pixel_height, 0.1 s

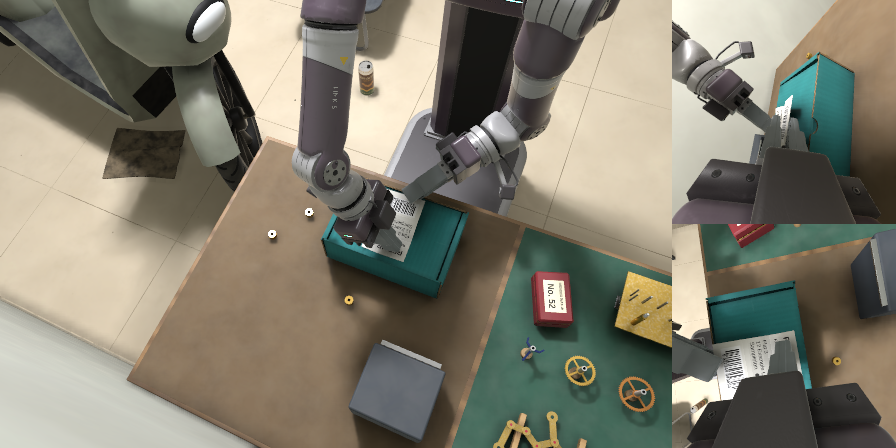R 17 823 340, 43 89 -18, -40 0 -92, 0. L 57 810 424, -84 28 -46, 14 94 32, 12. Base. Camera 926, -8 91 42, 100 9 0

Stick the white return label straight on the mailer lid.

R390243097500500500500 L412193116500500500500 B500500500
